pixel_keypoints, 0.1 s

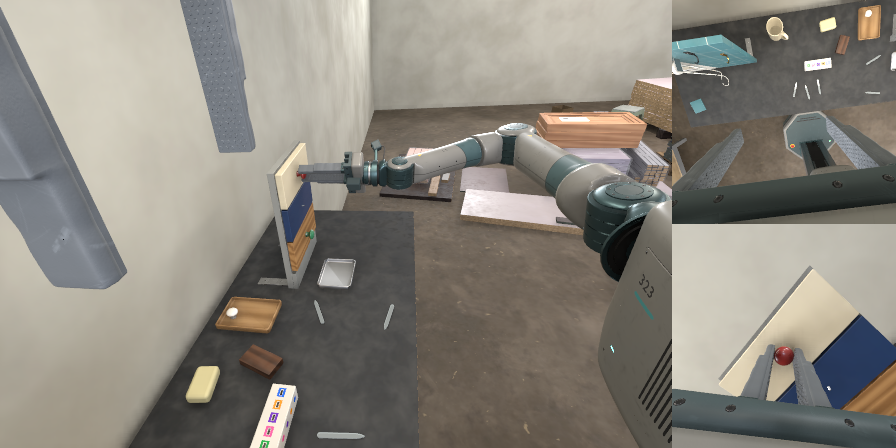R -87 -139 989, -98 -2 18, 15 46 88, 29. L -80 -26 185, 8 86 51, 16 -52 84, 128. Base. Camera 691, -8 -86 -51

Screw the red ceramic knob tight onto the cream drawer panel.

R511424499467414511469435487 L240072496401361499233555498 B500500500
